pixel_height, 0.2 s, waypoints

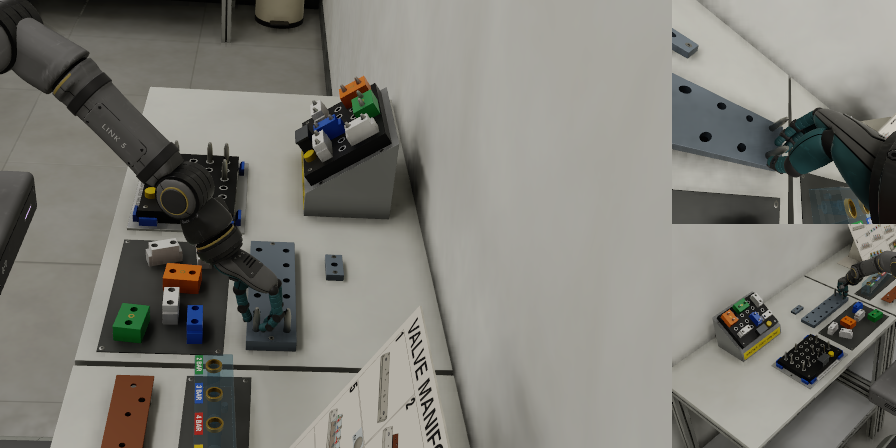R -45 839 1023, 1 100 0, 93 -1 -38, 16, tips 13 25 105, 18 54 105, 3 54 105. Base. Camera 880, 4 55 84, 100 -8 0

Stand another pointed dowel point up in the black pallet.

R256317041500500500498t500503500i500498500m500498500 B500500500
